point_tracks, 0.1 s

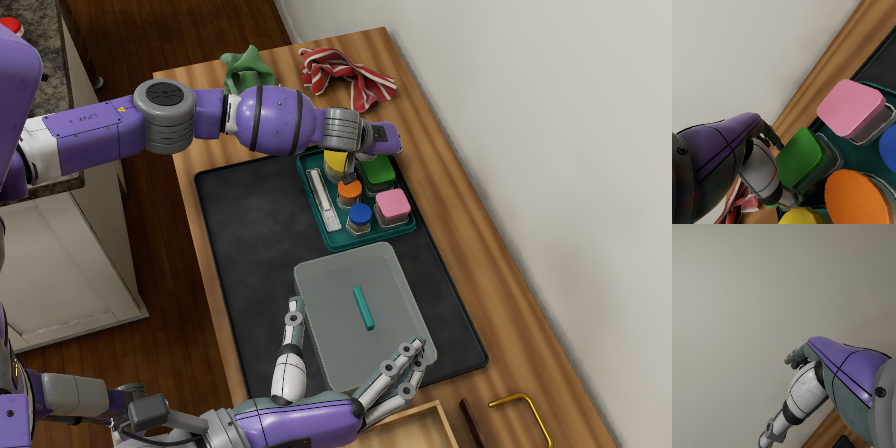R 17 97 552, 37 -70 61, 93 29 -23, 96, tips 15 -12 123, 21 106 124, 4 106 125, -13 107 122. L 79 -139 1239, -15 18 97, -95 25 -19, 42, tips 15 -8 124, 15 -86 125, 7 -43 74, -10 -41 66. Base. Camera 1897, 4 -53 -85
0: (300.5, 448.5, 0.479)
1: (295.7, 307.4, 0.565)
2: (412.9, 349.1, 0.539)
3: (0.015, -0.012, 0.123)
4: (0.021, 0.106, 0.124)
5: (0.004, 0.106, 0.125)
6: (-0.013, 0.107, 0.122)
10: (386.1, 137.7, 1.123)
11: (358.8, 159.7, 1.233)
12: (386.7, 153.0, 1.245)
13: (0.015, -0.008, 0.124)
14: (0.015, -0.086, 0.125)
15: (0.007, -0.043, 0.074)
16: (-0.010, -0.041, 0.066)
base: (0.000, 0.000, 0.000)

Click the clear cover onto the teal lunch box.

0: (300.6, 448.5, 0.479)
1: (295.7, 307.5, 0.565)
2: (412.9, 349.1, 0.539)
10: (387.2, 131.7, 1.108)
11: (359.4, 154.5, 1.219)
12: (387.7, 147.8, 1.231)
13: (0.015, -0.007, 0.124)
15: (0.007, -0.044, 0.073)
